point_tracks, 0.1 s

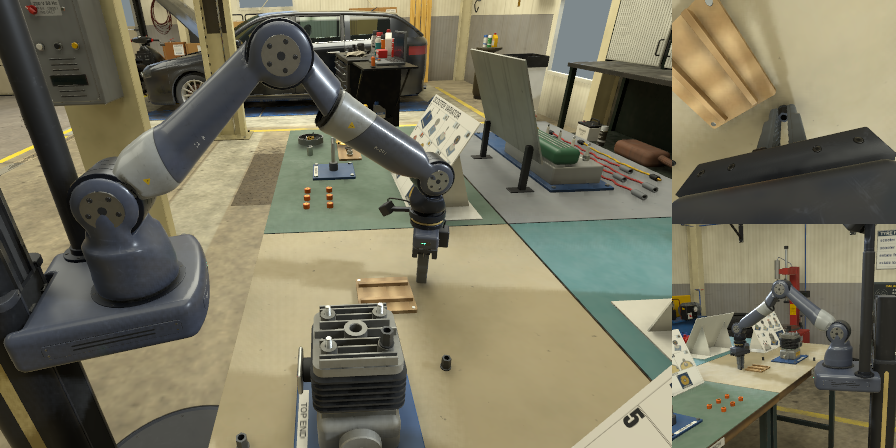R 181 106 852, 2 89 46, 20 -45 87, 12. Base. Camera 505, -3 -89 -46
0: (425.3, 222.7, 0.797)
1: (420.6, 277.6, 0.838)
2: (420.8, 269.0, 0.866)
base: (0.000, 0.000, 0.000)

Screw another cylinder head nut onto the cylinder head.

0: (425.4, 217.1, 0.790)
1: (420.7, 272.1, 0.833)
2: (420.6, 264.9, 0.857)
